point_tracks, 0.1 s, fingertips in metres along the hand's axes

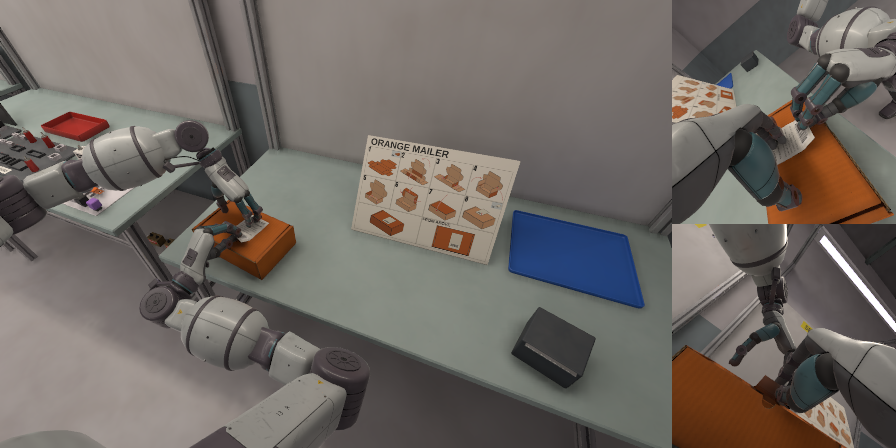R -293 30 922, 51 -25 82, 15 -91 -38, 0, tips 22 46 153, 30 64 154, 6 62 154. L -297 -29 987, -3 66 75, -87 -38 30, 80, tips 21 -8 154, 30 -108 155, 6 -108 154. Base. Camera 772, -3 -71 -71
0: (194.5, 247.0, 0.824)
1: (231.1, 236.8, 0.926)
2: (231.3, 230.4, 0.919)
3 thumb: (0.022, 0.046, 0.153)
4 index: (0.030, 0.064, 0.154)
5 middle: (0.006, 0.062, 0.154)
10: (228.2, 183.4, 0.897)
11: (223.8, 207.3, 1.002)
12: (249.8, 219.6, 0.972)
13 thumb: (0.021, -0.008, 0.154)
14 index: (0.030, -0.108, 0.155)
15 middle: (0.006, -0.108, 0.154)
base: (0.000, 0.000, 0.000)

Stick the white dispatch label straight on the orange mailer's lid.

0: (194.4, 247.0, 0.824)
1: (230.9, 236.8, 0.926)
2: (231.2, 230.4, 0.918)
3 thumb: (0.021, 0.055, 0.150)
4 index: (0.030, 0.061, 0.152)
5 middle: (0.006, 0.059, 0.153)
10: (229.8, 187.0, 0.907)
11: (225.4, 210.1, 1.012)
12: (250.9, 222.6, 0.982)
